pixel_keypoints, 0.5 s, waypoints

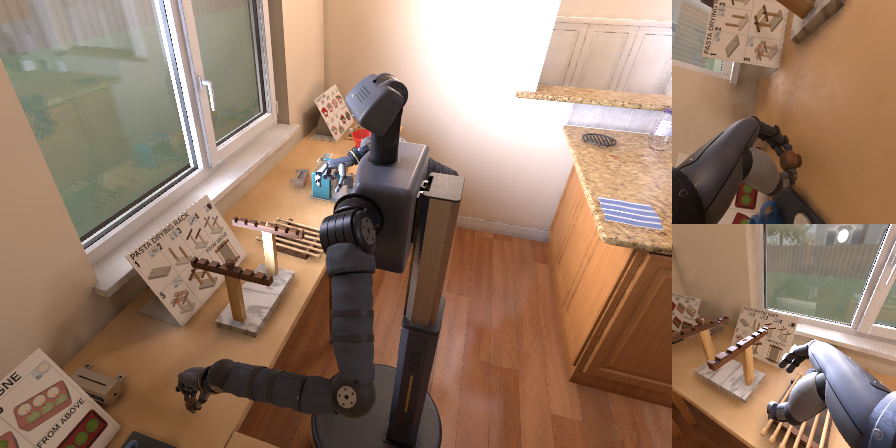R -28 -142 1525, -30 95 0, -95 -30 1, 53, tips 15 12 124, 24 81 125, 6 81 126, -10 40 66, -21 39 60. L -380 470 1066, -40 87 29, 53 48 -70, 25, tips 15 -25 124, 24 -65 125, 6 -65 125, -10 -42 57, -22 -42 51. Base. Camera 1059, 0 -83 -56

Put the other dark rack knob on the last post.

R501397500502448500482437500t500499500i500500500r500500500l500500500 L376657500363716507360703498t501483495i499508498m500508497r500500500l501501501 B500500500
